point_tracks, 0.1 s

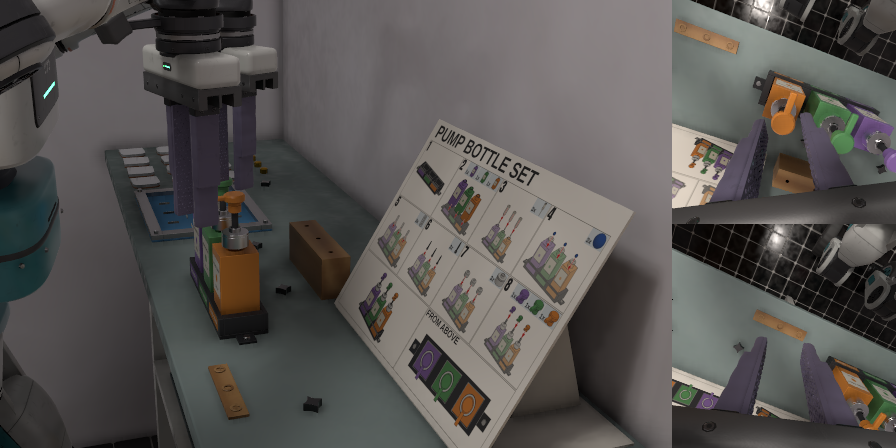R -149 -16 884, -1 94 33, -58 -28 77, 37. L -134 -62 1070, -2 94 33, -73 -23 64, 37. Base. Camera 509, 2 -94 -33
0: (189.9, 95.0, 0.844)
1: (207.2, 214.9, 0.862)
2: (183.1, 200.7, 0.906)
10: (228.1, 81.1, 1.030)
11: (216.4, 170.4, 1.088)
12: (245.3, 179.1, 1.052)
base: (0.000, 0.000, 0.000)

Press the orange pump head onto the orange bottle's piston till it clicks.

0: (189.8, 95.1, 0.844)
1: (207.2, 214.9, 0.862)
2: (183.0, 200.7, 0.906)
10: (212.3, 53.8, 1.018)
11: (191.5, 142.8, 1.089)
12: (240.7, 156.4, 1.027)
